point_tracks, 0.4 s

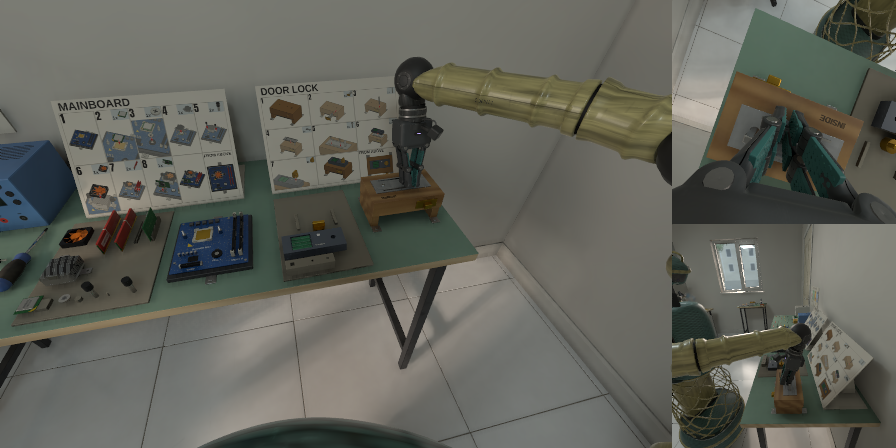R 189 -117 765, 7 88 47, -96 19 -22, 8. Camera 1343, 0 -74 -68
0: (410.6, 129.6, 0.708)
1: (413.2, 176.6, 0.768)
2: (403.4, 178.3, 0.762)

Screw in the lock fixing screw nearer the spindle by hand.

0: (416.7, 129.6, 0.707)
1: (407.0, 177.9, 0.762)
2: (399.9, 175.4, 0.771)
